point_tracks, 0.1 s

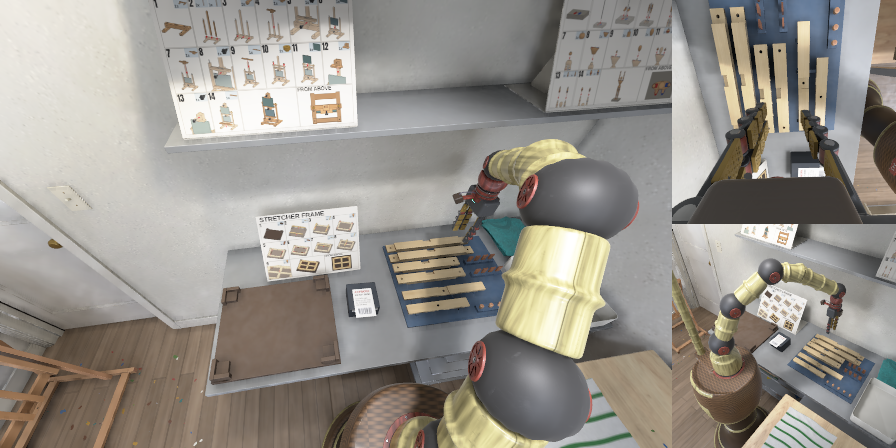R 446 27 900, 1 66 75, 12 74 -66, 45. Base. Camera 1826, 0 -66 -75
0: (476.5, 206.2, 0.810)
1: (458.5, 223.7, 0.921)
2: (466.8, 237.9, 0.878)
base: (0.000, 0.000, 0.000)

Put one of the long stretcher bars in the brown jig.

0: (474.0, 210.5, 0.824)
1: (456.6, 227.3, 0.936)
2: (464.7, 241.4, 0.893)
